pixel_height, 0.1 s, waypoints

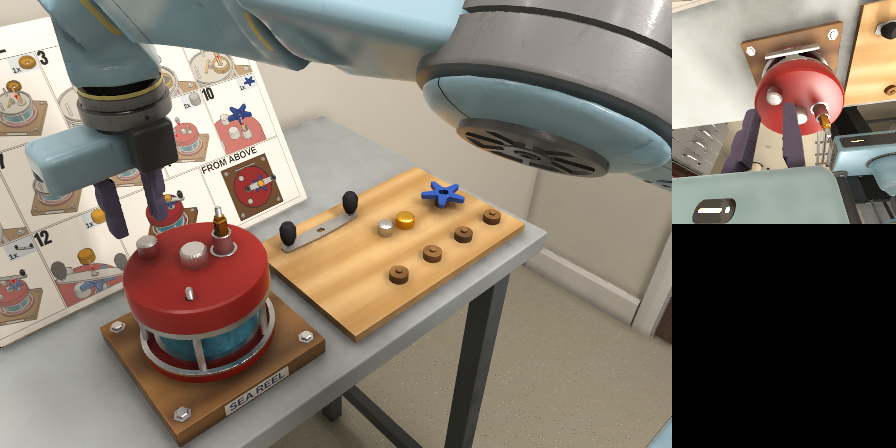R -167 289 419, 0 100 0, 73 0 68, 27. Camera 449, -1 59 81, 100 1 0

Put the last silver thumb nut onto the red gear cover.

R178155201500439500504
